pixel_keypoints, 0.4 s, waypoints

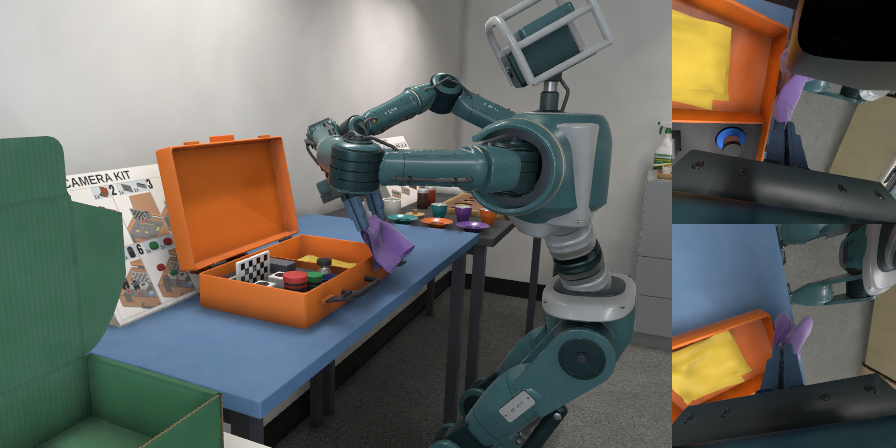R 100 -19 1359, 29 95 -8, 82 -29 -49, 3. L 56 1 1270, 39 92 7, 81 -31 -50, 2. Base. Camera 417, 1 -98 -21

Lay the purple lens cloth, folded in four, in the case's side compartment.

R499453534507528538517523536 L474466538498538538488542540
